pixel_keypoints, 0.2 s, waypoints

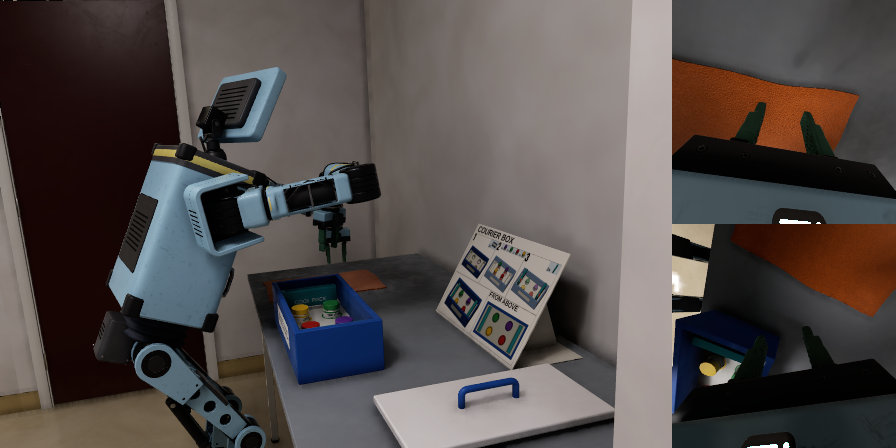R -25 71 1693, -5 97 25, 63 -16 76, 50. L 2 139 2038, 6 98 19, 98 -9 18, 50. Base. Camera 591, -6 -98 -19

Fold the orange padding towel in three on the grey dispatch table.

R495481514485537515503530514 L499509501509551501492555501 B500500500
